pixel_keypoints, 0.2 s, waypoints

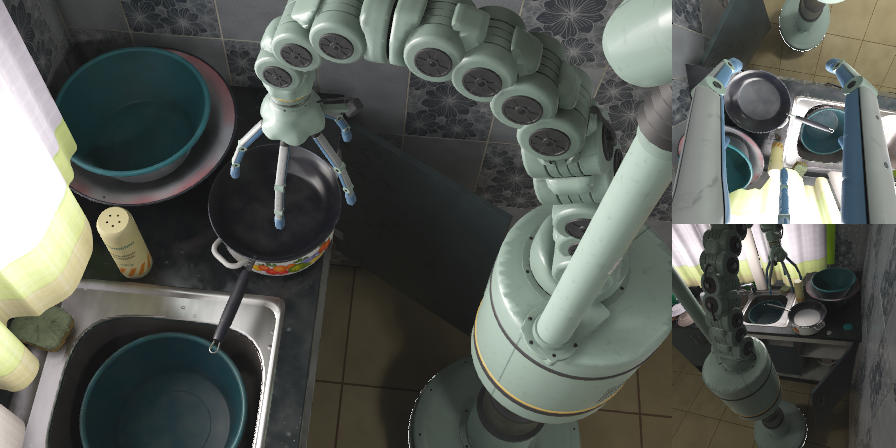R -61 -87 1356, 1 47 88, -78 56 -29, 182, tips 0 -100 192, 95 -31 192, 59 81 192, -59 81 192, -95 -31 192. Camera 2446, -2 -47 -88

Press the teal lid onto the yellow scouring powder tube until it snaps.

R457354500t500501500i495502501m497496500r502496501l505502501
